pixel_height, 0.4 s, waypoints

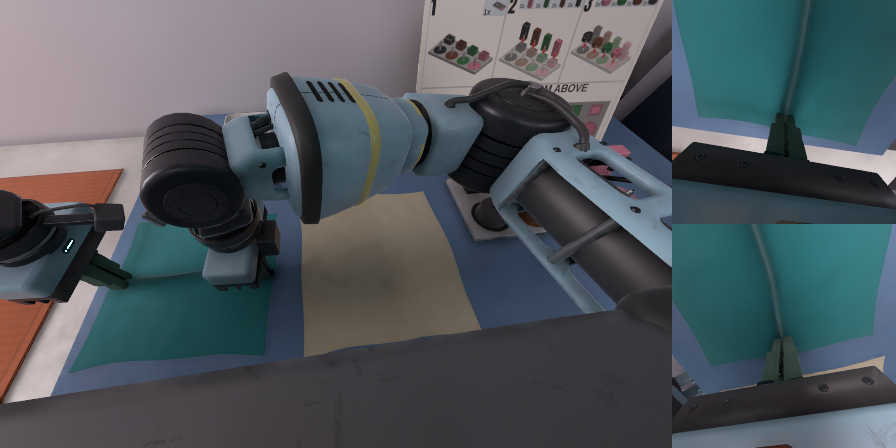R -117 350 143, 0 100 0, -7 0 100, 2. L -331 350 127, 0 100 0, 6 0 -100, 2. Base. Camera 364, 0 84 55, 100 0 0

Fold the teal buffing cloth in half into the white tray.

R259267020500501502499 L114277020500499500501 B500500500
